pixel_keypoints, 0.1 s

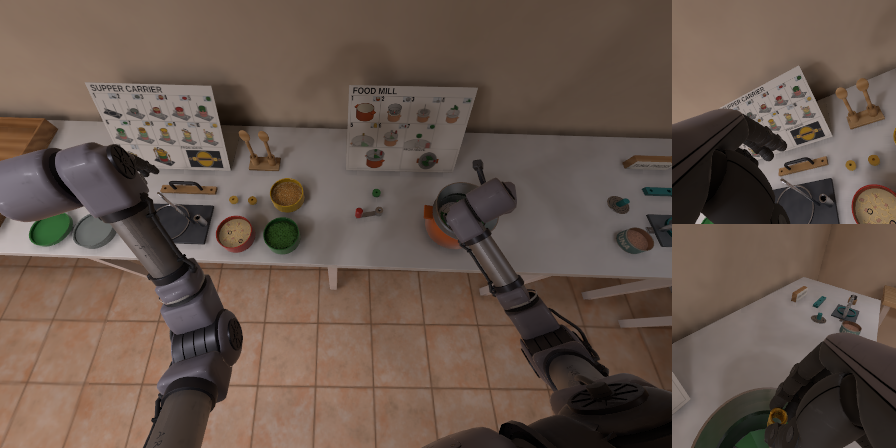R 407 -84 747, -7 -2 100, 99 -14 7, 10, tips 15 33 124, 21 59 126, 5 58 125, -12 43 56, -28 41 51. L -374 -61 539, 0 40 92, 35 86 -38, 96, tips 15 12 123, 26 -105 124, 5 -106 125, -16 -106 122, -40 -102 103. Base. Camera 880, 0 -40 -92

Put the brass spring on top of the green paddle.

R674451512640458510646457509t502510497i499493498m500497499r500499500l500500500 L268397499318490500313420499 B500500500
